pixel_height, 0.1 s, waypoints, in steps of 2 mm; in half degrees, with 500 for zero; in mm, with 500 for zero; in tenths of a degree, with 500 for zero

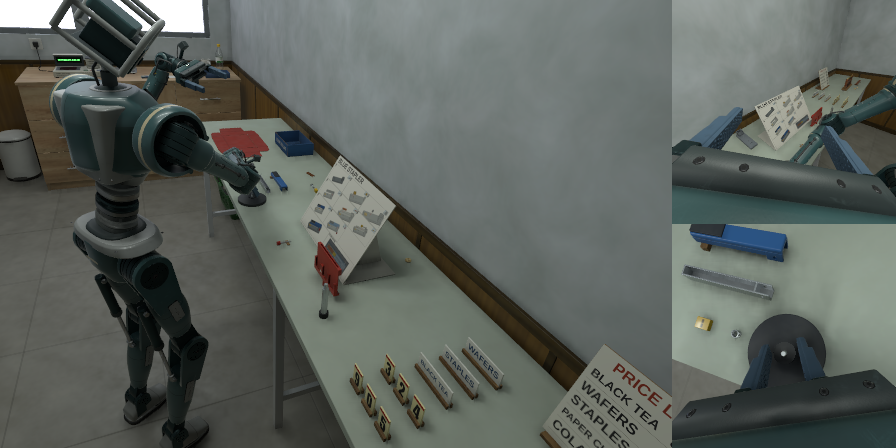R -290 799 1616, 28 88 39, 79 1 -61, 36. L -408 346 1546, 89 18 -41, -45 25 -86, 110. Base. Camera 1658, 4 50 87, 100 -7 0

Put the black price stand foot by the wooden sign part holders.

R252192428501498500500 L212081656 B500500500
